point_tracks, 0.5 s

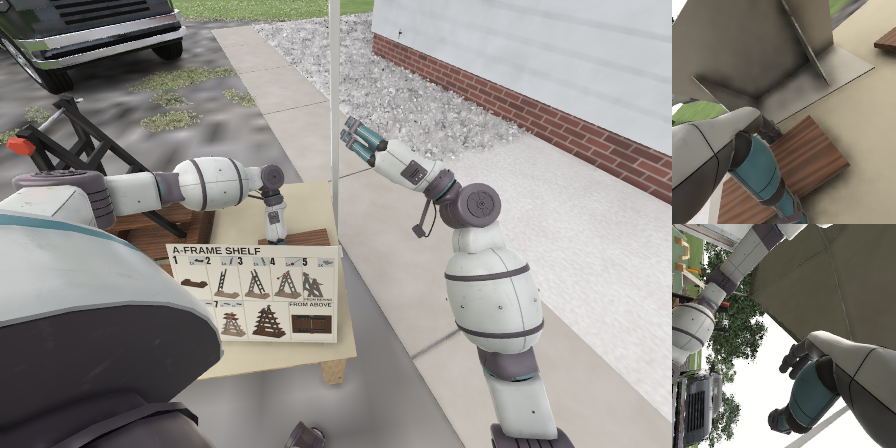R 59 -181 525, -46 -66 59, -67 -17 -72, 64, tips 21 16 153, 34 100 154, 9 100 154. L -190 82 887, 12 62 78, -20 -75 63, 119, tips 21 14 152, 30 -130 154, 6 -130 154. Base. Head 34 50. Camera 1475, 0 -64 -77
0: (397.0, 167.7, 0.453)
1: (373.5, 146.2, 0.555)
2: (350.1, 129.5, 0.495)
3: (0.021, 0.016, 0.153)
4: (0.034, 0.100, 0.154)
5: (0.009, 0.100, 0.154)
10: (271.8, 225.4, 0.794)
11: (281.3, 230.8, 0.931)
12: (283.9, 262.0, 0.843)
13: (0.021, 0.014, 0.152)
14: (0.030, -0.130, 0.154)
15: (0.006, -0.130, 0.154)
base: (0.000, 0.000, 0.000)
head: (0.585, 0.874)

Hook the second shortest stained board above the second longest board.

0: (397.0, 167.8, 0.453)
1: (373.5, 146.2, 0.555)
2: (350.1, 129.6, 0.494)
3: (0.021, 0.015, 0.153)
5: (0.009, 0.099, 0.154)
10: (271.7, 225.4, 0.793)
11: (281.3, 231.6, 0.927)
12: (283.7, 260.9, 0.846)
13: (0.021, 0.007, 0.153)
14: (0.030, -0.123, 0.155)
15: (0.006, -0.124, 0.154)
